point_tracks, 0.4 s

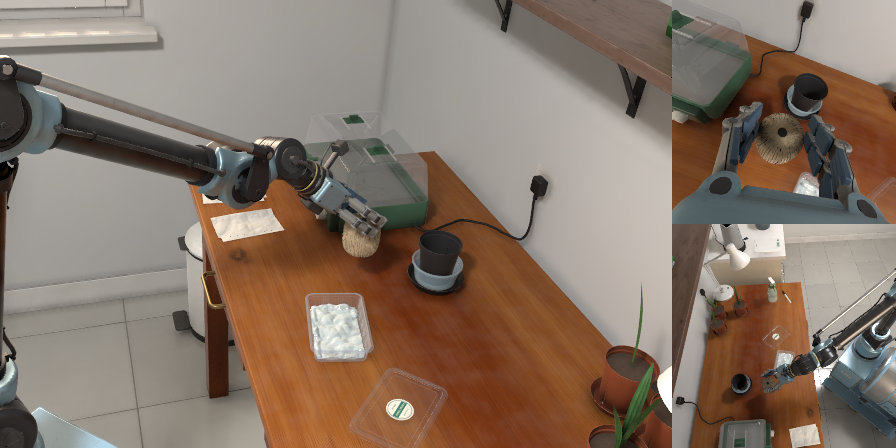R 56 -18 1454, 63 39 67, 47 51 -73, 69. Camera 940, 8 -83 -55
0: (324.6, 188.6, 1.373)
1: (352.1, 203.0, 1.487)
2: (373.9, 225.0, 1.422)

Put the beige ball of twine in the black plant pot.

0: (368.3, 172.0, 1.370)
1: (396.1, 189.4, 1.477)
2: (415.7, 209.1, 1.417)
